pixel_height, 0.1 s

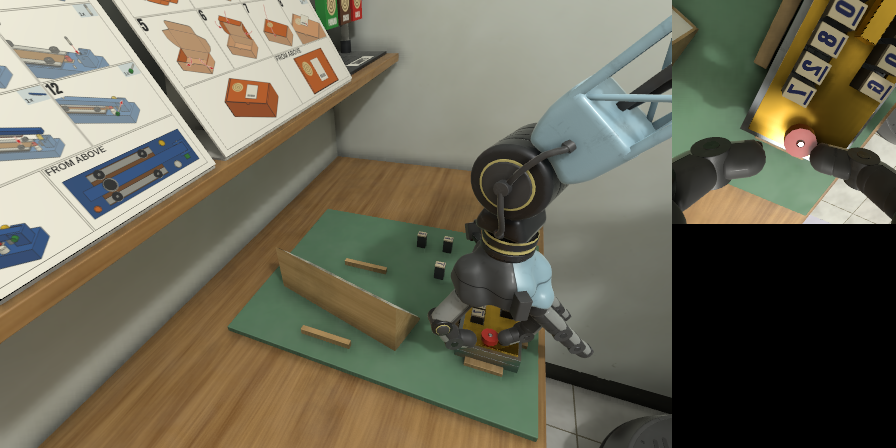R 182 456 340, 0 100 0, 100 0 2, 32, tips 0 -26 157, 30 125 157, 0 29 161, -30 122 159. Camera 511, -4 56 83, 100 8 0

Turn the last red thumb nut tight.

R494343054500500500491t500500500i500500500m500490498r500503497
